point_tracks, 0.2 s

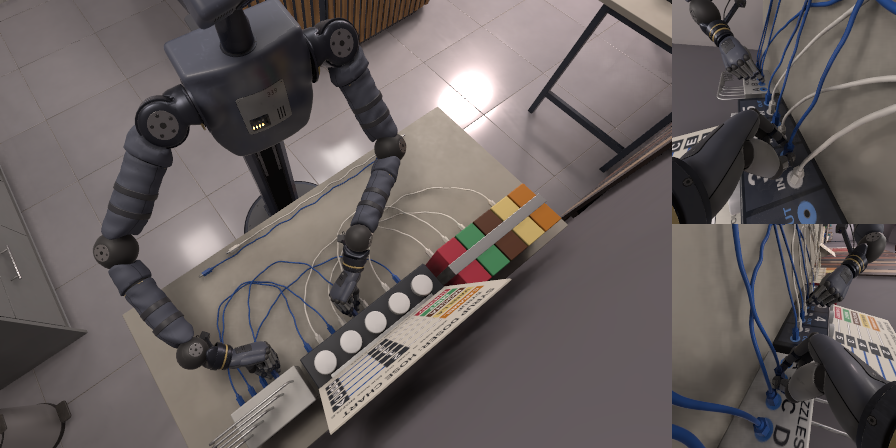R -170 400 945, 50 79 35, 77 -59 23, 1, tips 18 36 123, 16 60 125, 7 45 63, -10 43 56, -22 41 51. L 48 246 1002, 41 81 42, 83 -53 20, 1, tips 17 -36 123, 16 -59 126, 6 -45 64, -10 -42 57, -22 -41 52. Base. Camera 1937, -2 -38 -92
0: (245.7, 341.3, 0.904)
1: (268.7, 374.2, 0.943)
2: (275.1, 368.9, 0.948)
3: (0.018, 0.036, 0.123)
4: (0.016, 0.060, 0.125)
5: (0.007, 0.045, 0.063)
6: (-0.010, 0.043, 0.056)
7: (-0.022, 0.041, 0.051)
10: (334.4, 278.0, 0.952)
11: (354.8, 307.1, 1.005)
12: (348.9, 311.3, 1.000)
13: (0.017, -0.036, 0.123)
14: (0.016, -0.059, 0.126)
15: (0.006, -0.045, 0.064)
16: (-0.010, -0.042, 0.057)
17: (-0.022, -0.041, 0.052)
base: (0.000, 0.000, 0.000)

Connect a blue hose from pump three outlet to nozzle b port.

0: (247.7, 346.3, 0.900)
1: (270.7, 379.3, 0.938)
2: (276.8, 374.2, 0.943)
3: (0.020, 0.070, 0.106)
4: (0.023, 0.027, 0.107)
6: (-0.011, 0.043, 0.056)
7: (-0.021, 0.041, 0.051)
10: (338.2, 281.5, 0.950)
11: (358.5, 310.5, 1.003)
12: (352.8, 314.6, 0.999)
13: (0.020, -0.070, 0.105)
14: (0.023, -0.024, 0.107)
16: (-0.010, -0.043, 0.056)
17: (-0.022, -0.042, 0.051)
